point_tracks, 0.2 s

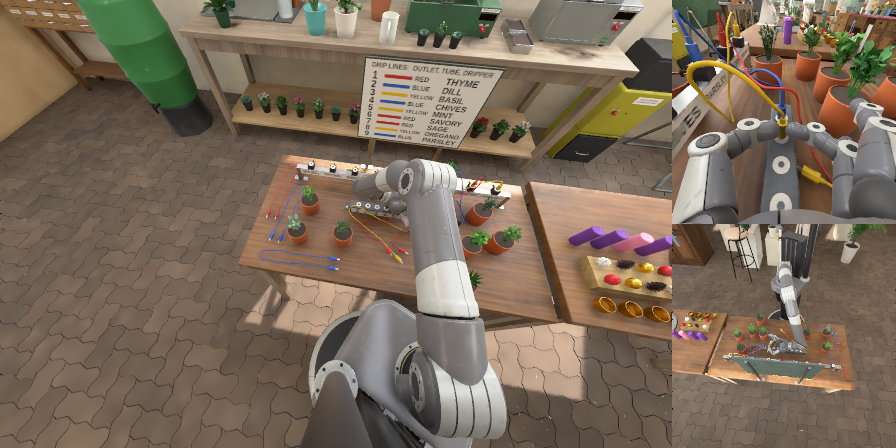R 372 -56 936, 93 32 17, -20 84 -50, 6, tips 0 -17 159, 30 95 176, 0 12 161, -30 95 177. Base. Head 35 61. Camera 858, 0 -49 -87
0: (398.8, 199.8, 0.916)
1: (424.1, 207.1, 0.942)
2: (424.1, 212.2, 0.930)
3: (0.000, -0.017, 0.159)
4: (0.030, 0.095, 0.176)
5: (0.000, 0.012, 0.161)
6: (-0.030, 0.095, 0.177)
base: (0.000, 0.000, 0.000)
head: (0.612, 1.061)

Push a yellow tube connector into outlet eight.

0: (398.2, 201.1, 0.924)
1: (423.3, 208.8, 0.949)
2: (423.3, 212.7, 0.939)
3: (0.000, -0.001, 0.148)
5: (0.000, -0.013, 0.144)
